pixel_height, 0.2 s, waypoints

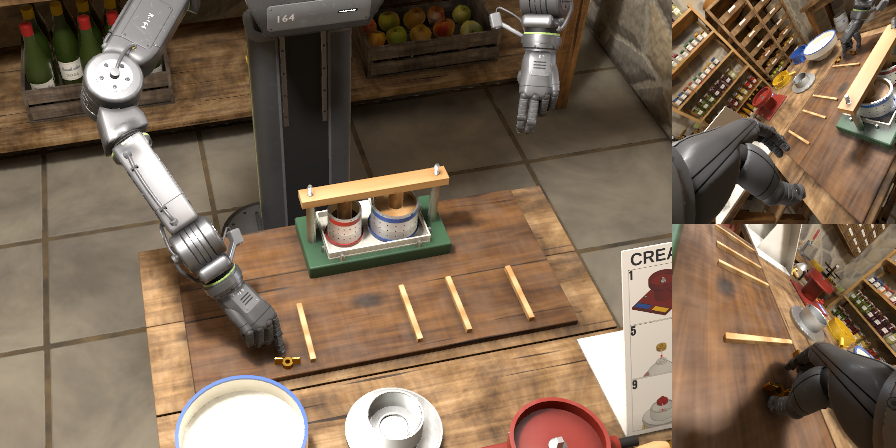R -130 1230 937, 0 100 0, 82 0 -57, 22, tips 13 26 105, 13 84 106, 5 37 63, -8 34 55, -18 33 50. L 319 1020 1245, 0 100 0, 12 0 99, 44, tips 12 -11 105, 20 -68 106, 5 -68 105, -8 -34 55, -18 -33 49. Base. Camera 1258, 0 72 70, 100 0 0

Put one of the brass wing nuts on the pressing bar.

R259336027500500500497t500503500i500501499m500500500l500500499 L523116237500500500501t500501500i500499500r500500500l500500500 B500500500
